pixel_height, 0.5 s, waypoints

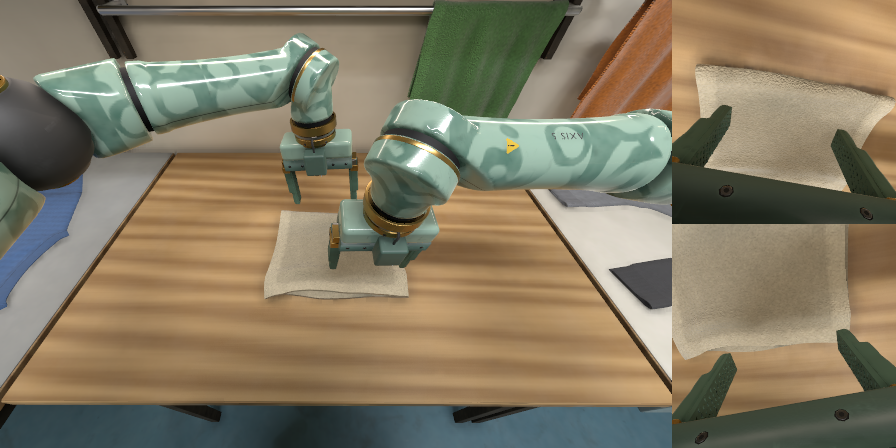R 50 335 228, -10 98 16, 99 9 8, 98. L -21 337 376, 9 100 -3, 99 -9 -5, 97. Base. Head 0 48. Camera 426, 0 74 67, 100 0 0

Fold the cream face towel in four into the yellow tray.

R349266066505508491500 L341200062502494510500 B500500500
